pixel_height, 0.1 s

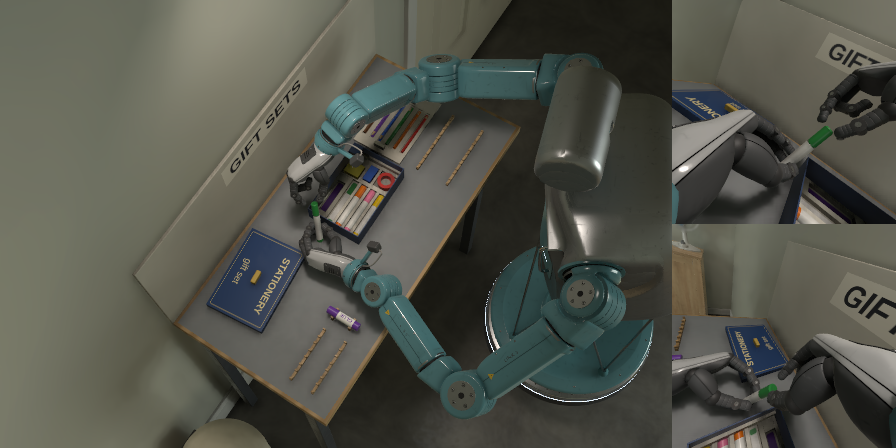R -166 1672 806, 6 93 -35, -98 -1 -19, 11, tips 15 29 124, 15 65 126, 6 43 70. L -157 1750 771, -18 32 93, 98 2 19, 10, tips 14 -34 124, 23 -59 125, 6 -59 125. Base. Camera 1799, -6 91 41, 100 7 0

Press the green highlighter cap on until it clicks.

R306198132501500499499t500501500i500499500m500500502 L317228049500500500490t502486496i499507498m500506497 B500500500
